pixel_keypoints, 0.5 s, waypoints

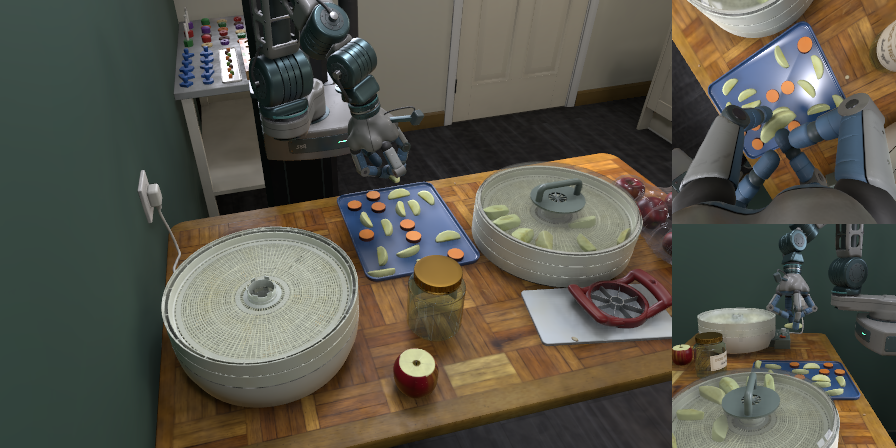R 105 -104 1116, 29 72 63, -85 50 -18, 12, tips 0 -35 162, 20 0 125, 0 -3 146, -21 0 125. Base. Camera 772, -5 -80 -60

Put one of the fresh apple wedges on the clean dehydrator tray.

R446401420471469427462475429t500503499i500500500m500497498r500500500 B500500500
